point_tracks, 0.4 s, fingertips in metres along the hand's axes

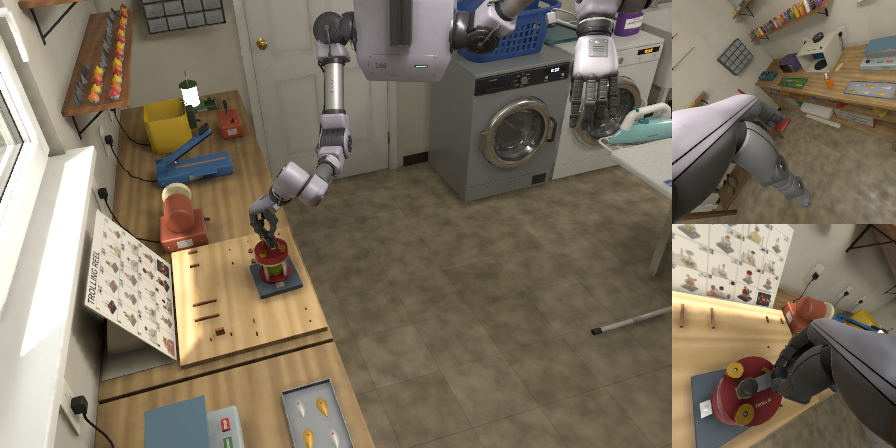R -204 24 1601, 7 81 59, -89 -21 40, 15, tips 15 31 124, 22 61 125, 5 61 125, -12 42 56, -28 40 51. L 479 -228 1092, 7 81 59, 24 -58 77, 96, tips 15 12 123, 26 -105 124, 5 -106 125, -16 -106 122, -40 -102 103. Base. Camera 1127, -7 -81 -59
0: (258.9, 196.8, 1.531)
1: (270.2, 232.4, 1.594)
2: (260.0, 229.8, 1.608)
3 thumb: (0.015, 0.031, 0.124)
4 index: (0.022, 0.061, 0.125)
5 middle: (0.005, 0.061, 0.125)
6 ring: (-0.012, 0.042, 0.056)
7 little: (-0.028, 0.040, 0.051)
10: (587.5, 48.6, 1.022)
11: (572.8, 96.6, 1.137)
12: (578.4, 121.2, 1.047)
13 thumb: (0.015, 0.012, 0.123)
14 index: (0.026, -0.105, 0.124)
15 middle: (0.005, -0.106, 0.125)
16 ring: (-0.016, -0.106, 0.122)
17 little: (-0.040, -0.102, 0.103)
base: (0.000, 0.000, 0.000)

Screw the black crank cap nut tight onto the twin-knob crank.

0: (258.7, 196.2, 1.530)
1: (270.0, 231.8, 1.594)
2: (259.9, 229.4, 1.607)
3 thumb: (0.015, 0.030, 0.124)
7 little: (-0.027, 0.040, 0.051)
10: (587.5, 48.7, 1.022)
11: (572.8, 96.6, 1.137)
12: (578.4, 121.3, 1.048)
